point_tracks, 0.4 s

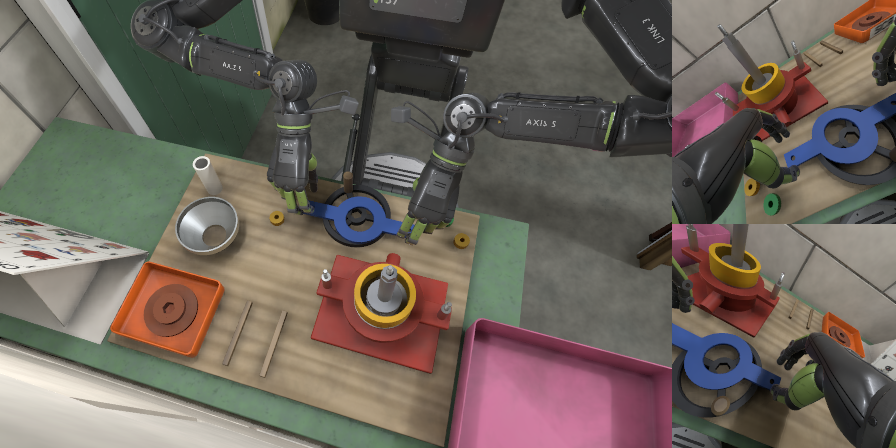R -51 -53 829, 19 50 85, -29 85 -43, 31, tips 15 24 124, 24 70 125, 6 70 125, -10 40 66, -22 39 60. L 139 -7 801, -13 41 90, 29 -85 43, 46, tips 15 -16 125, 24 -77 125, 6 -77 126, -10 -41 66, -21 -39 59. Base. Camera 787, -3 -46 -89
0: (291.6, 157.6, 0.727)
1: (312.8, 185.4, 0.840)
2: (304.5, 207.0, 0.818)
3: (0.015, 0.024, 0.124)
4: (0.024, 0.070, 0.125)
5: (0.006, 0.070, 0.125)
6: (-0.010, 0.040, 0.066)
7: (-0.022, 0.039, 0.060)
10: (429.4, 188.0, 0.693)
11: (412.5, 204.5, 0.815)
12: (404.8, 234.1, 0.787)
13: (0.015, -0.016, 0.125)
14: (0.024, -0.077, 0.125)
15: (0.006, -0.077, 0.126)
16: (-0.010, -0.041, 0.066)
17: (-0.021, -0.039, 0.059)
base: (0.000, 0.000, 0.000)

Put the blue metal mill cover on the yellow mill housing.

0: (294.0, 164.2, 0.745)
1: (315.1, 188.4, 0.860)
2: (305.7, 213.9, 0.833)
3: (0.015, 0.019, 0.124)
4: (0.024, 0.075, 0.125)
5: (0.006, 0.075, 0.125)
7: (-0.021, 0.039, 0.060)
10: (429.5, 193.7, 0.708)
11: (411.7, 212.1, 0.827)
12: (406.5, 235.5, 0.805)
13: (0.015, -0.023, 0.124)
14: (0.023, -0.074, 0.125)
15: (0.006, -0.073, 0.125)
16: (-0.010, -0.041, 0.065)
